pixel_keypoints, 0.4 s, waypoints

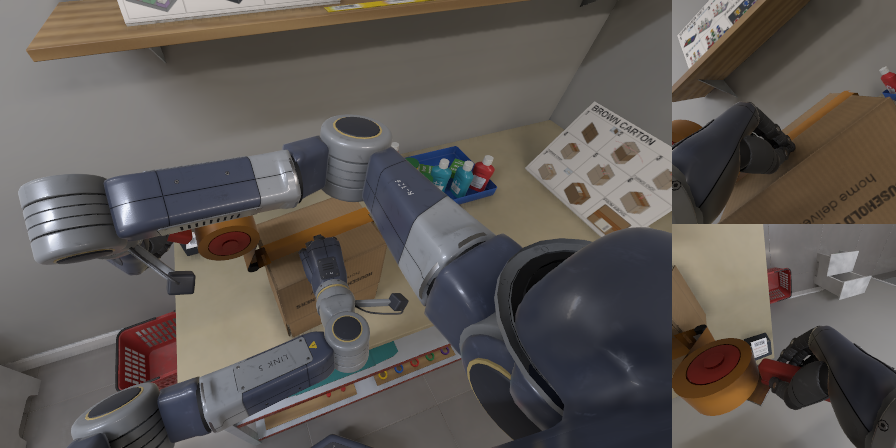R -271 11 513, 10 -36 93, -63 70 34, 16, tips 20 33 123, 21 65 125, 3 63 124, -12 62 122, -26 64 109. L -22 63 672, -16 1 99, 19 98 2, 0, tips 12 -49 121, 21 -51 126, 3 -54 126, -13 -48 122, -28 -49 109. Base. Head -29 50. Camera 829, 0 -64 -77

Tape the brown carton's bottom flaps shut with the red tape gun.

R263597536325521516322533511t499528488i499474489m501490497r500495498l499499500 L496552507489551506487538506t503501501i500506498m500504498r500502499 B500500500
